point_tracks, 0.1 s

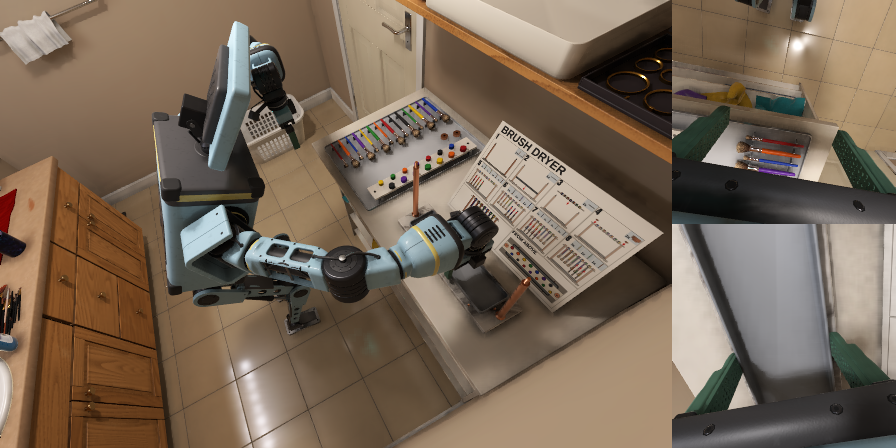R 354 117 886, 19 53 82, 88 -47 10, 89. L -153 -300 1067, 20 53 82, -39 -73 56, 110. Base. Camera 906, -20 -53 -82
0: (468.7, 244.3, 0.787)
1: (445.5, 274.4, 0.880)
2: (478.5, 255.6, 0.891)
10: (277.1, 103.7, 0.969)
11: (283.7, 123.2, 1.104)
12: (295.8, 145.1, 1.031)
base: (0.000, 0.000, 0.000)

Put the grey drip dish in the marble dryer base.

0: (468.4, 245.5, 0.791)
1: (446.8, 274.4, 0.885)
2: (476.7, 257.3, 0.895)
10: (277.0, 103.7, 0.969)
11: (283.6, 123.2, 1.104)
12: (295.8, 145.1, 1.031)
